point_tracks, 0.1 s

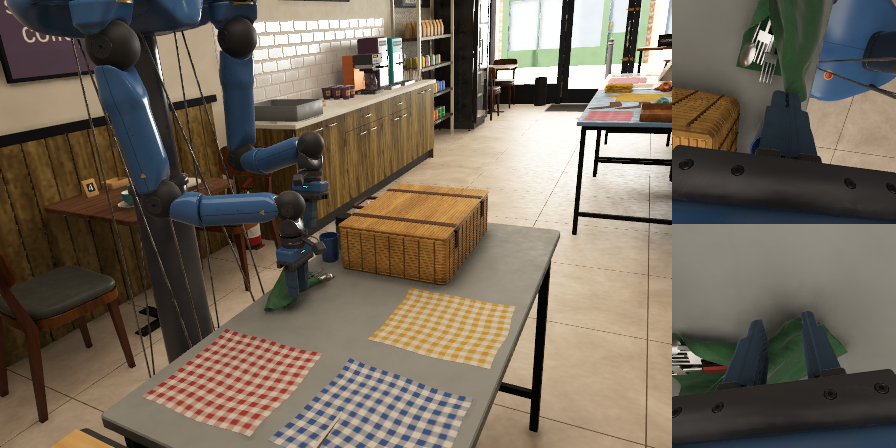R -96 165 1326, 7 94 34, -50 33 -80, 34. L -75 -1 1473, -2 99 17, -87 -10 49, 2. Base. Camera 1451, -7 -94 -34
0: (293.0, 244.2, 1.285)
1: (303.4, 282.8, 1.348)
2: (291.6, 291.8, 1.304)
10: (309.3, 180.7, 1.453)
11: (305.6, 222.2, 1.478)
12: (311.9, 223.0, 1.468)
base: (0.000, 0.000, 0.000)

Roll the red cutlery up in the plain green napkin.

0: (292.4, 243.4, 1.283)
1: (304.3, 281.3, 1.348)
2: (290.3, 290.8, 1.305)
10: (309.3, 180.7, 1.453)
11: (305.8, 222.2, 1.478)
12: (311.7, 222.9, 1.468)
